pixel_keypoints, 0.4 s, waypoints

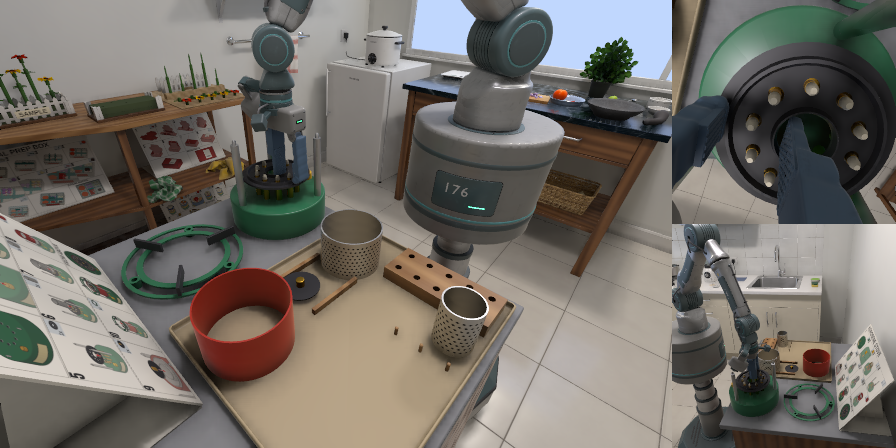R -121 -117 758, -2 83 56, -80 -35 49, 46. Base. Camera 454, 2 -83 -56

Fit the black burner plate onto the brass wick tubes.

R441341501459429496433413506 B500500500
